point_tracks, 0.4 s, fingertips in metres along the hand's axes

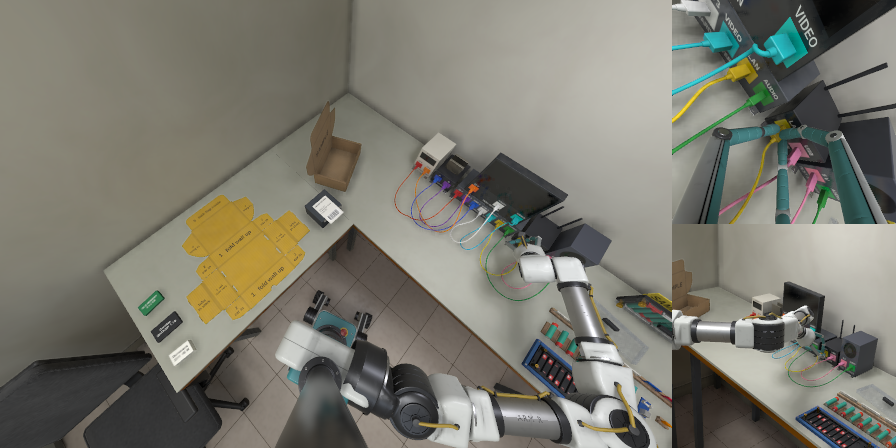R 769 74 918, 55 -23 80, 83 23 -51, 6, tips 0 -14 199, -1 -1 194, -12 4 199. Base. Camera 933, 0 -38 -93
0: (526.6, 250.6, 0.821)
1: (518.8, 240.2, 0.924)
2: (526.7, 241.9, 0.911)
3 thumb: (0.000, -0.014, 0.199)
4 index: (-0.001, -0.001, 0.194)
5 middle: (-0.012, 0.004, 0.199)
base: (0.000, 0.000, 0.000)

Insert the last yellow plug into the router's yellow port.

0: (527.9, 249.0, 0.825)
1: (519.9, 238.8, 0.928)
2: (528.1, 240.5, 0.914)
3 thumb: (0.000, 0.005, 0.192)
4 index: (-0.009, -0.005, 0.190)
5 middle: (0.012, -0.007, 0.189)
